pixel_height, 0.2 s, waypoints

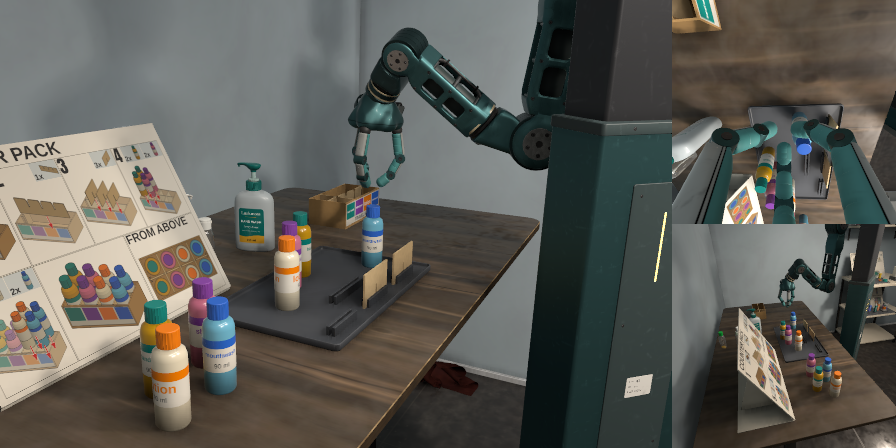R 68 244 1172, -6 100 0, 50 3 -87, 20, tips 0 -18 153, 16 9 152, -16 9 152. Base. Camera 398, 0 27 96, 100 -1 0

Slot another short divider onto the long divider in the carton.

R380186149497476500499t500501499i500500500m500500500 B500500500
